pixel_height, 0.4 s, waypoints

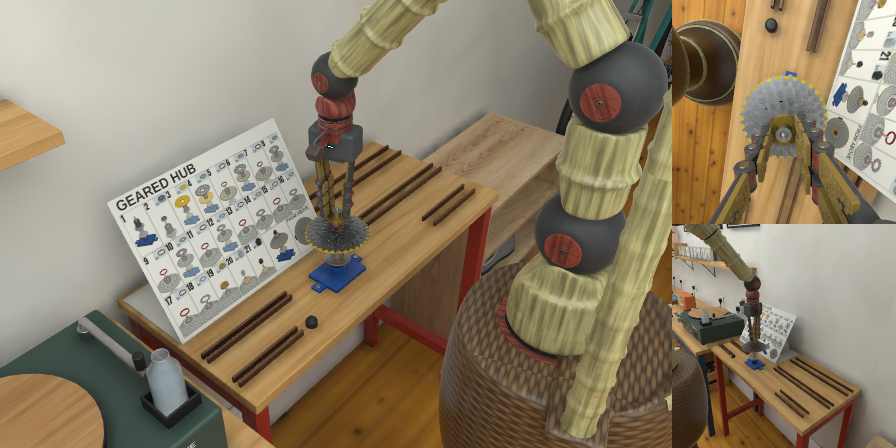R -3 739 1041, 1 100 0, -90 0 43, 27. Base. Camera 919, 0 60 80, 100 1 0

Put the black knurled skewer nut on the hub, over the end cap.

R335197203500502500505 B500500500
